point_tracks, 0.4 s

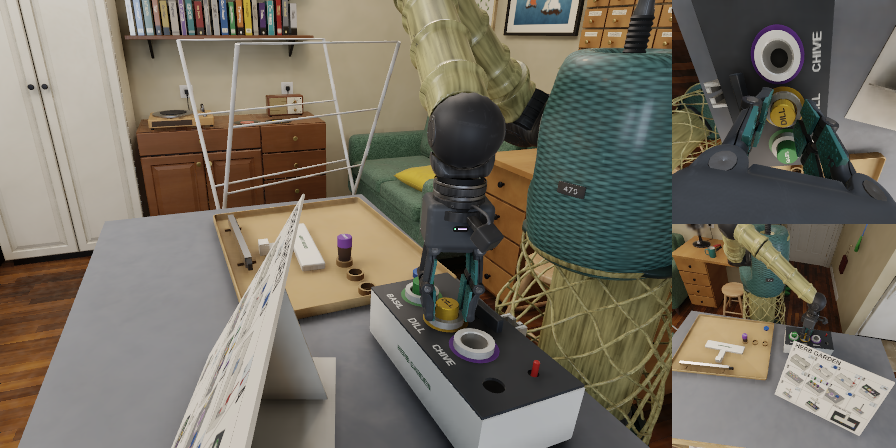R 152 104 619, 0 92 38, -100 -1 4, 39. Base. Camera 1317, 0 -92 -39
0: (455.1, 217.5, 0.573)
1: (468.2, 299.5, 0.618)
2: (424.5, 298.6, 0.620)
base: (0.000, 0.000, 0.000)

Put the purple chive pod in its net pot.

0: (451.6, 199.0, 0.574)
1: (464.8, 282.3, 0.619)
2: (421.4, 281.4, 0.621)
